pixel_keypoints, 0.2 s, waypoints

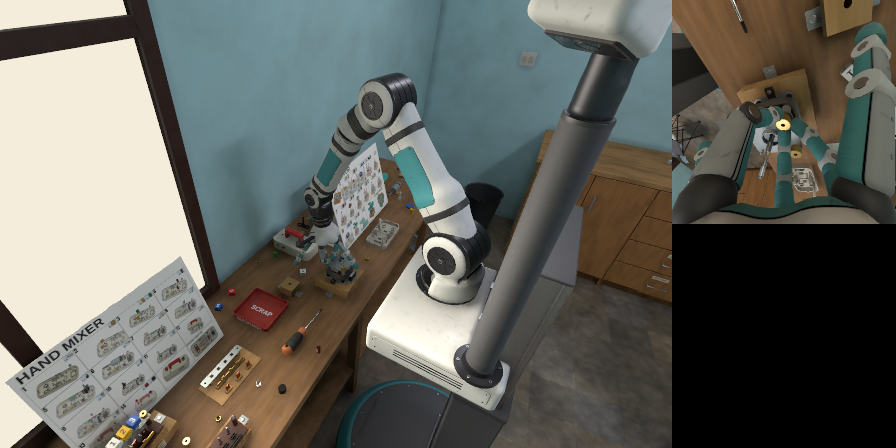R -28 121 1232, 10 83 54, 21 -55 81, 14, tips 0 -14 146, 103 -33 138, 9 11 146, -9 13 147, -103 -33 137. Base. Camera 958, 2 -80 -60

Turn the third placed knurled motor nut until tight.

R487508500490558496492546503t500499500i503499497m500501500r500501500l498499499 B500500500
